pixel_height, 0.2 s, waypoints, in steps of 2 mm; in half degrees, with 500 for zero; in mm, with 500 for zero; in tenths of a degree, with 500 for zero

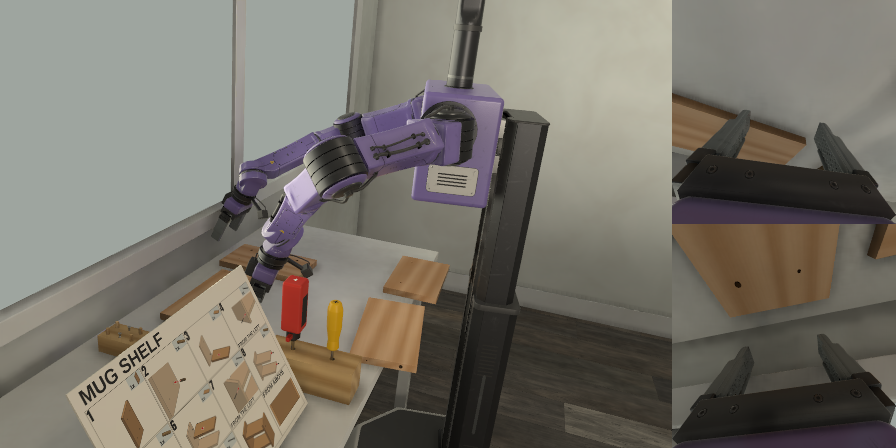R -290 615 1575, -40 90 16, -36 0 -93, 90. L -150 644 1170, -30 95 3, -10 0 -99, 90. Base. Camera 1458, 3 34 94, 100 -7 0

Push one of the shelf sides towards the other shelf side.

R225231419500500501500 L252305407 B500500500
